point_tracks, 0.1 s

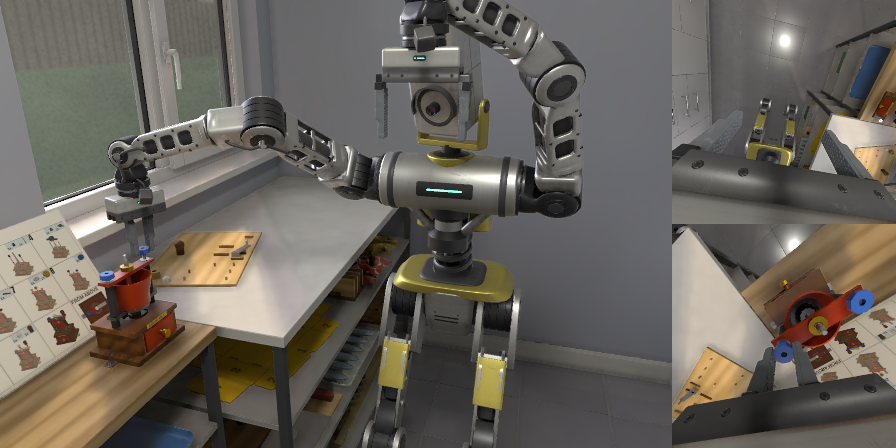R -419 50 1158, 2 94 33, -66 26 -70, 25. L 129 -140 807, 3 94 33, -93 -10 35, 110. Base. Camera 624, -3 -94 -33
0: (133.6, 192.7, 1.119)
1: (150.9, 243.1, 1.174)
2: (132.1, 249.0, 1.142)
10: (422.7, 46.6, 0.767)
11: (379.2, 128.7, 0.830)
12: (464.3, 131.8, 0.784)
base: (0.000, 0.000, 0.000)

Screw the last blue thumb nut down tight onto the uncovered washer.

0: (133.8, 193.6, 1.119)
1: (149.5, 244.4, 1.172)
2: (133.9, 249.4, 1.146)
10: (422.7, 46.6, 0.767)
11: (379.1, 128.8, 0.830)
12: (464.3, 131.8, 0.784)
